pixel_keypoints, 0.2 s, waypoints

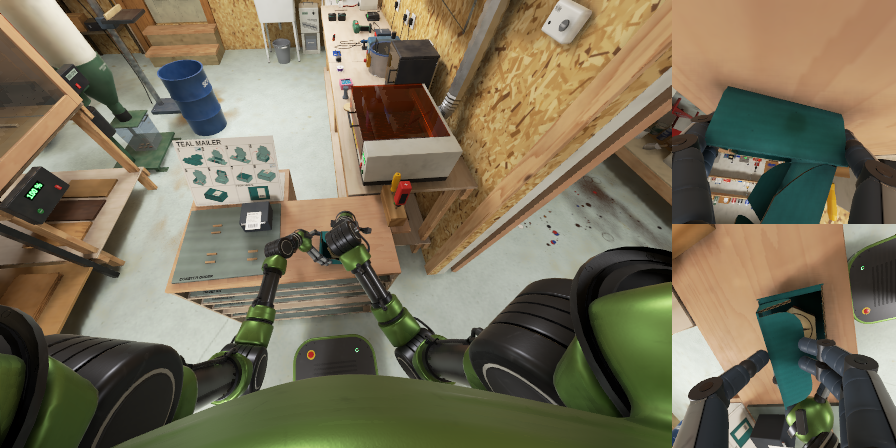R 28 41 826, 0 31 95, -14 94 -31, 31, tips 0 -25 146, 12 24 146, -12 23 146. L -46 99 940, 70 31 64, -17 -80 57, 120, tips 0 68 146, 12 -68 146, -12 -70 146. Base. Camera 1761, 0 -53 -85

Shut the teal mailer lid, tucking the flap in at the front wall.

R508532537507524533506544543t500501500i500500500m500501499 L465523501486515497490554505t500476505i500518505m500521505 B500500500
